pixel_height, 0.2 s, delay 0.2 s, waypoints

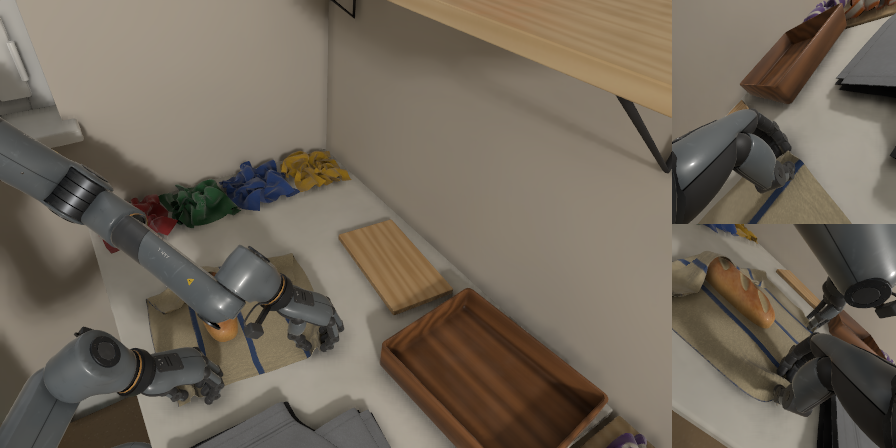R -228 725 418, 2 100 1, 83 -2 56, 16, tips 18 36 121, 25 67 124, 6 69 123, -14 68 121. L -21 725 519, 1 100 0, -98 1 -18, 16, tips 18 -35 121, 25 -65 123, 6 -69 123, -14 -68 121. Camera 740, 2 64 77, 100 -3 0

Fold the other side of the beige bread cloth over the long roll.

R191391011499499501489t500505499i500492499m500494499r500494500 L311344009500500501490t500494499i500505500m500505501r500506500
